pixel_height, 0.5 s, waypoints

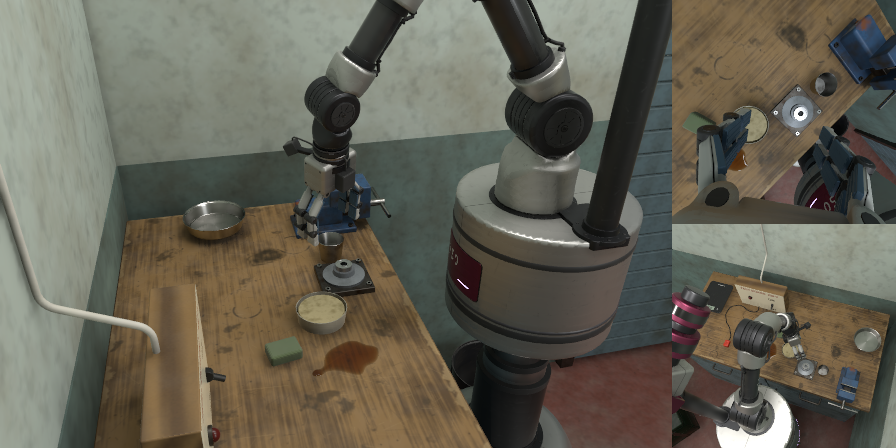R -15 573 990, -3 98 20, 70 -12 70, 96. Camera 754, 0 50 86, 100 0 0

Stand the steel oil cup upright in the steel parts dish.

R331224093512568522492
